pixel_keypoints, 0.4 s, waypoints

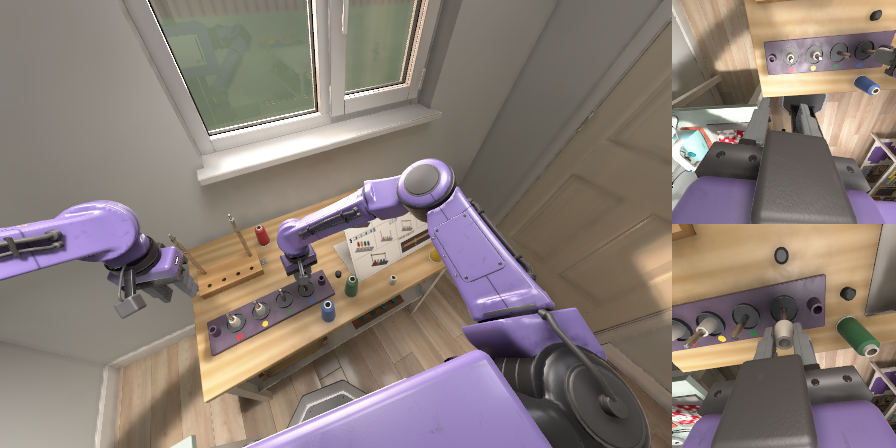R -108 167 727, 0 65 76, 88 -36 30, 26. L -332 143 475, 0 65 76, 97 -17 15, 40. Base. Camera 783, 0 -65 -76

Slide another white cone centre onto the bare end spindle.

R463561565463591559473584555 L307555499 B500500500
